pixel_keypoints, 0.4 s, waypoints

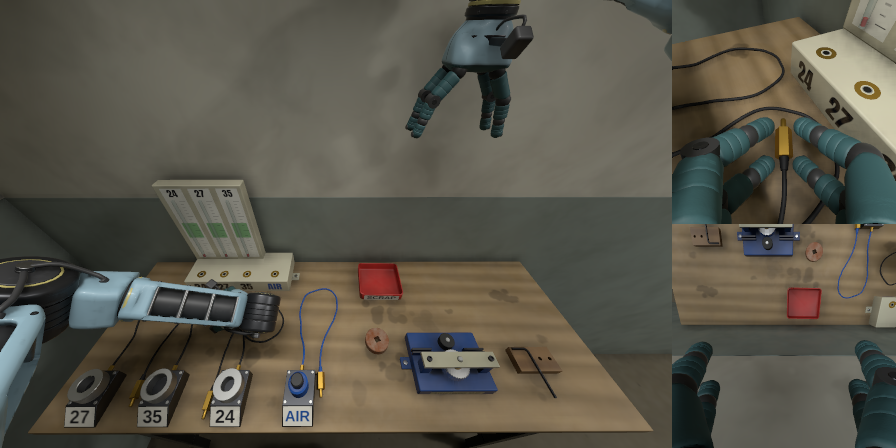R 199 -166 380, 0 76 66, -100 1 -1, 112, tips 19 -66 131, 19 66 131, -19 66 131, -19 -66 131. L -307 217 583, -73 20 66, 44 -59 67, 14, tips 19 15 131, 19 -15 131, -19 -16 131, -19 16 131. Base. Camera 581, 0 -75 -66

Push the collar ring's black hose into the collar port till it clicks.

R646214499 L403626517389614516377634506t500499500i500501500m500500500r500500500 B500500500
